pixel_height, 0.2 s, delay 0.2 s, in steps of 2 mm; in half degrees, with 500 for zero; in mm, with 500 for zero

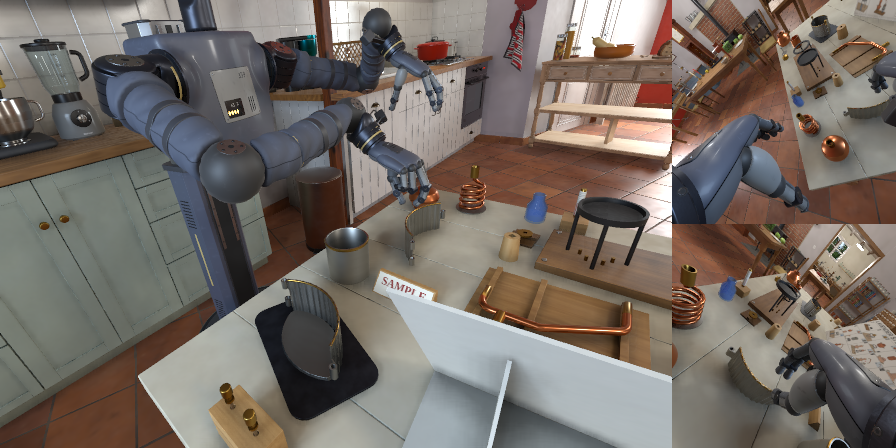R 134 312 660, 13 99 -9, 82 -16 -56, 21, tips 15 29 124, 23 65 126, 7 65 125, -10 40 66, -21 39 60. L 190 163 907, 0 100 0, -87 0 49, 96, tips 15 12 123, 21 -106 124, 4 -106 125, -12 -107 122, -28 -104 102. Camera 1181, -4 48 88, 100 9 0

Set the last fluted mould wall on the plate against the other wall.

R408215412500500500501t500500500i500500500m500500500r500500500l500500500 L413106509500500500500
